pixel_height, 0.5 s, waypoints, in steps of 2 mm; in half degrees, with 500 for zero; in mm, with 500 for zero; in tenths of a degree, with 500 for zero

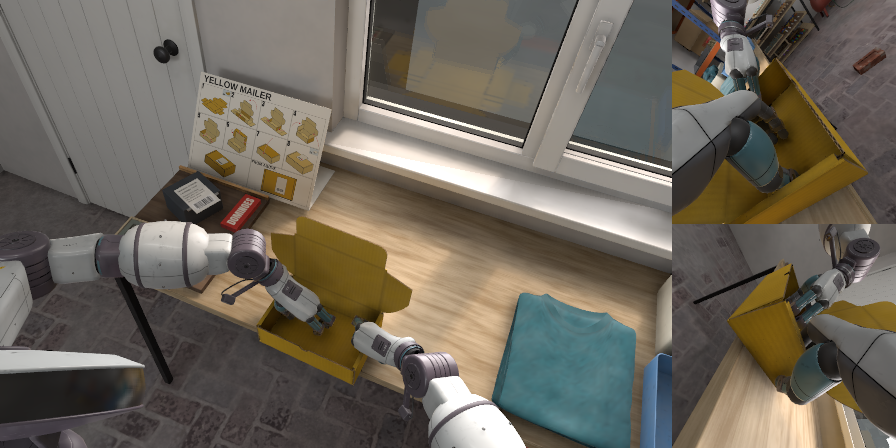R 125 1104 630, 13 78 62, -88 -19 43, 5, tips 23 49 150, 30 72 153, 6 76 153. L -44 1110 675, 12 98 18, -89 3 46, 57, tips 21 -19 153, 30 -96 155, 6 -97 154. Base. Camera 1895, 2 75 67, 100 -3 0

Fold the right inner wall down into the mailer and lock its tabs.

R373335394487500474501t500500500i500501500m500501501 L303322386500500502501t501500500i500499500m500500500 B500500500
